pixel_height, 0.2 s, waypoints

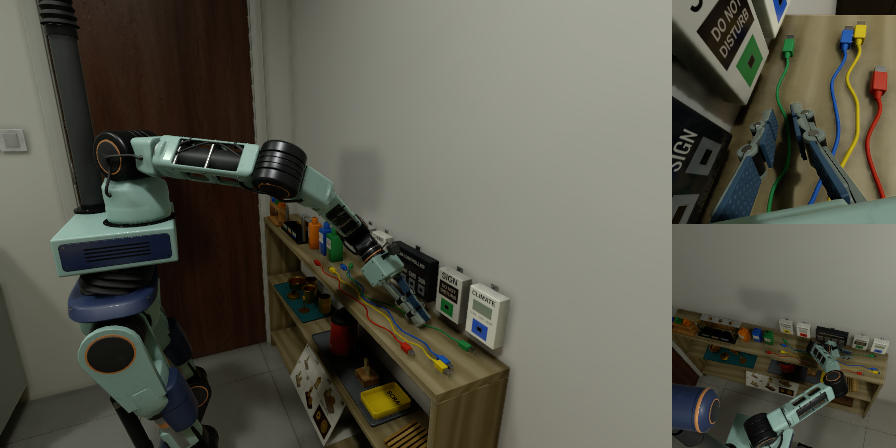R 212 478 813, 58 66 -48, -63 -1 -78, 20. Base. Camera 501, 0 28 96, 100 0 0

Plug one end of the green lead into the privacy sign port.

R418316020500500500481 B500500500
